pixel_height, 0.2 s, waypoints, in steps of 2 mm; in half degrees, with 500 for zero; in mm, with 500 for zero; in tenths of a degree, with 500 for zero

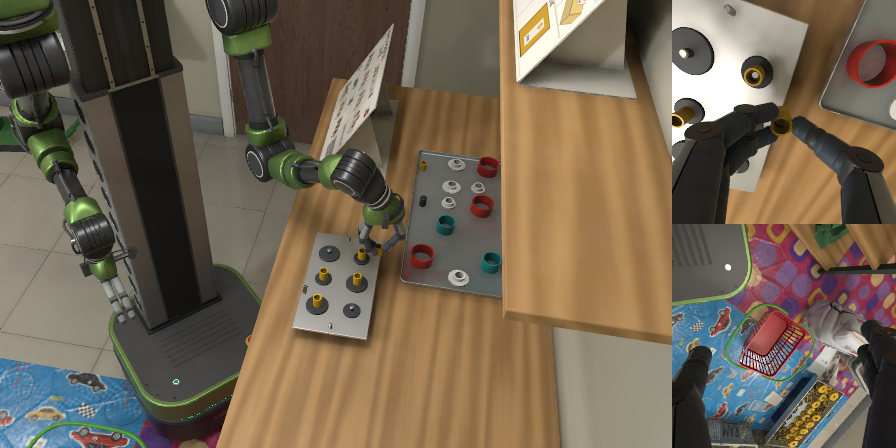R -490 1268 950, 19 94 -28, 54 -34 -77, 126, tips 0 -75 146, 12 74 147, -12 74 147. L 133 1078 980, 1 100 1, 100 -1 3, 9, tips 0 14 145, 12 -13 146, -12 -12 146. Base. Camera 2012, 2 72 70, 100 -3 0

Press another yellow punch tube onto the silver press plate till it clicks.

R117302372i500500500m500500500 L369261467499523501491t500494497i500504499m500505499 B500500500
